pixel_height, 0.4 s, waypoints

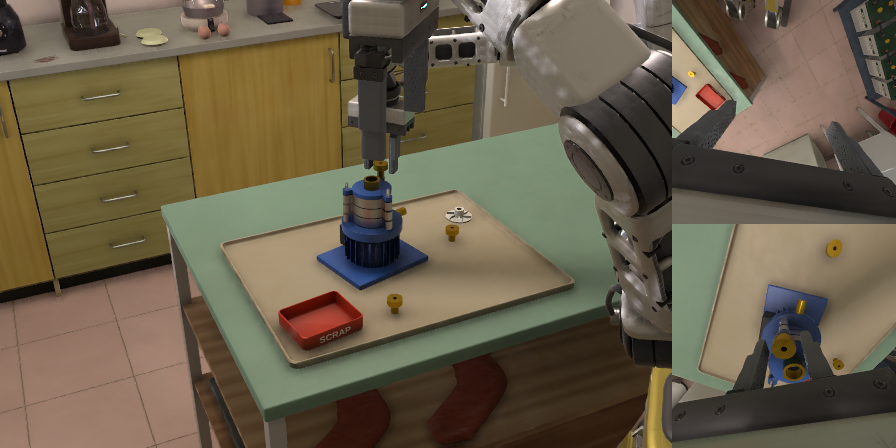R 65 615 1330, 0 100 0, 89 0 -46, 39. L 47 274 686, 0 100 0, -37 0 -93, 110. Base. Camera 804, -1 49 87, 100 3 0

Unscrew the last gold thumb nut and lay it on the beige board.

R380163189500604500500 L395120530 B500500500
